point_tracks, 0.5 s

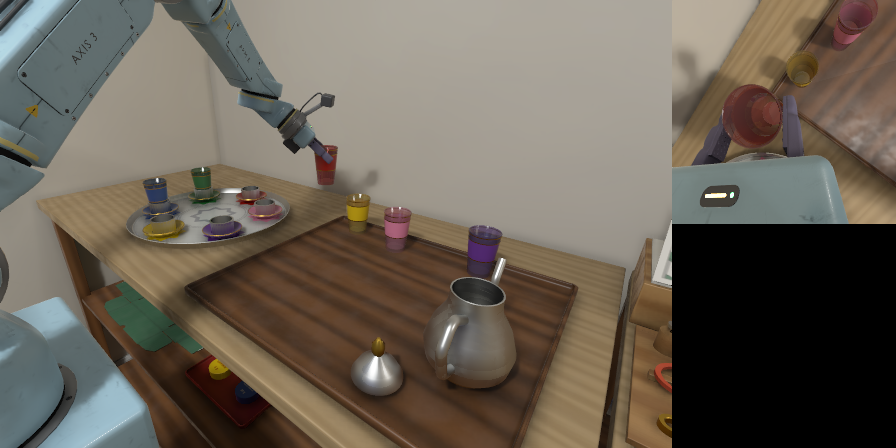R -20 -150 792, 71 62 32, 8 38 -92, 54. Base. Camera 346, 0 -92 -39
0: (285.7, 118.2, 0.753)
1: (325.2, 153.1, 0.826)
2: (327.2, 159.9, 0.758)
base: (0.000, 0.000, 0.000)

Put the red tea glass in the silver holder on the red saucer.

0: (249.1, 119.5, 0.822)
1: (286.9, 151.1, 0.899)
2: (289.0, 156.2, 0.841)
